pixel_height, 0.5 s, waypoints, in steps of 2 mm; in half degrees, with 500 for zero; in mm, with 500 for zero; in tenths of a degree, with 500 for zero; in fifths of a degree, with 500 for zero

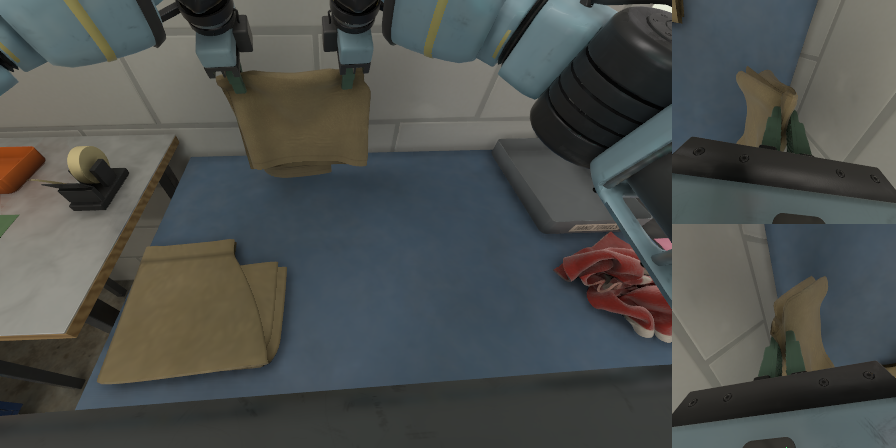R 20 234 530, -4 90 43, 10 43 -90, 7. L -176 229 507, -4 91 42, -10 -42 90, 9. Base. Head -4 52. Camera 1332, 0 79 62, 100 0 0

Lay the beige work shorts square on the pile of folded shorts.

R346078550500500500498 L238081552500500500496 B476585500 E500499
